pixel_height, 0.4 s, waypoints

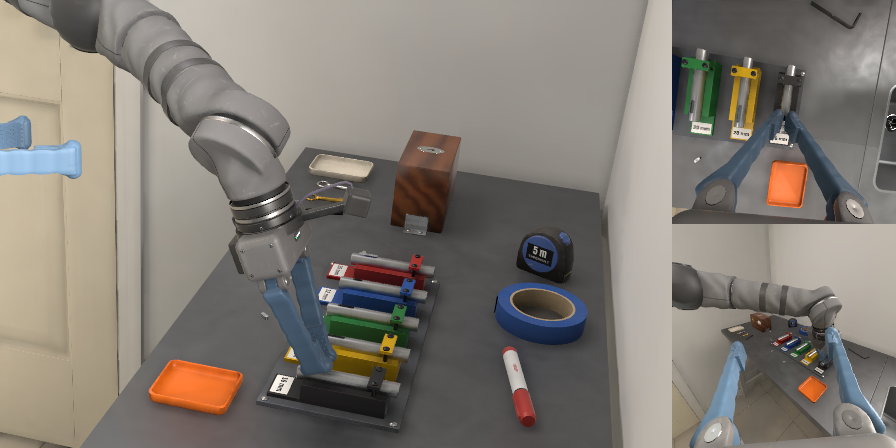R -255 356 892, 83 7 56, 56 -16 -81, 124. L 26 567 879, 37 93 -8, -22 0 -98, 3. Camera 620, 3 42 91, 100 -8 0

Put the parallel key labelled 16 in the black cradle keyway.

R042145264 L325361051496500481497
